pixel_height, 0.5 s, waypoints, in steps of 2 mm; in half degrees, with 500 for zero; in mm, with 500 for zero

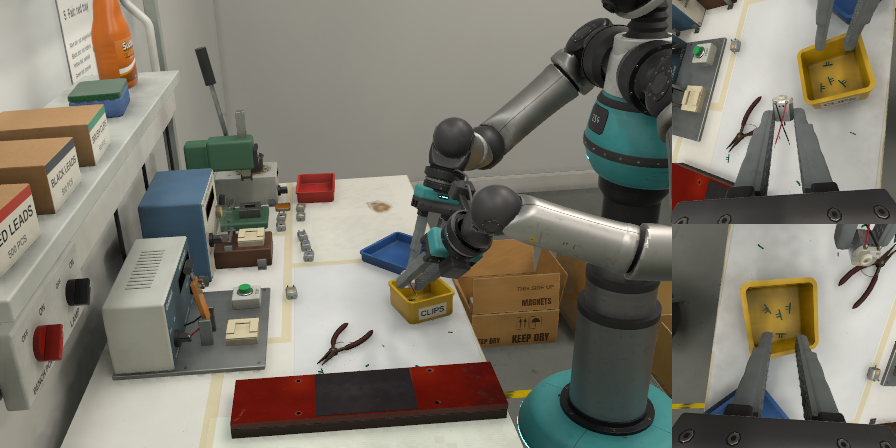R 122 577 1118, -27 93 -24, -94 -31 -17, 24. L 93 547 1005, -45 73 51, 89 34 30, 20. Camera 1411, -2 40 92, 100 5 0

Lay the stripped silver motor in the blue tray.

R419211447500500499526 L411274432500500500490
